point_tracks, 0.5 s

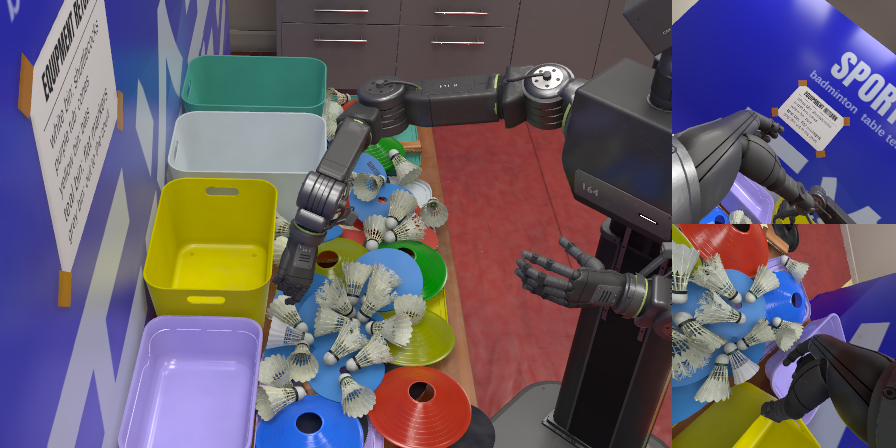R -85 107 1727, -40 37 84, -1 91 -40, 37, tips 13 6 104, 13 73 105, 5 37 62, -8 34 56, -18 33 50. L 300 38 1358, -67 -53 52, 70 -22 68, 81, tips 13 10 103, 18 -89 104, 3 -89 105, -11 -90 102, -24 -88 86. Camera 1367, 3 -78 -63
0: (313.4, 259.8, 1.626)
1: (288.4, 267.4, 1.738)
2: (287.6, 296.8, 1.715)
3: (0.013, 0.006, 0.104)
4: (0.013, 0.073, 0.105)
5: (0.005, 0.037, 0.062)
6: (-0.008, 0.034, 0.056)
7: (-0.018, 0.033, 0.050)
10: (614.2, 298.2, 1.296)
11: (564.2, 241.7, 1.392)
12: (525.3, 258.4, 1.324)
13: (0.013, 0.010, 0.103)
14: (0.018, -0.089, 0.104)
15: (0.003, -0.089, 0.105)
16: (-0.011, -0.090, 0.102)
17: (-0.024, -0.088, 0.086)

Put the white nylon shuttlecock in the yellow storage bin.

0: (308.1, 276.5, 1.656)
1: (290.1, 283.5, 1.772)
2: (286.8, 312.1, 1.748)
5: (0.005, 0.037, 0.063)
6: (-0.008, 0.034, 0.055)
7: (-0.018, 0.032, 0.050)
10: (614.1, 298.2, 1.296)
11: (564.2, 241.7, 1.392)
12: (525.3, 258.4, 1.324)
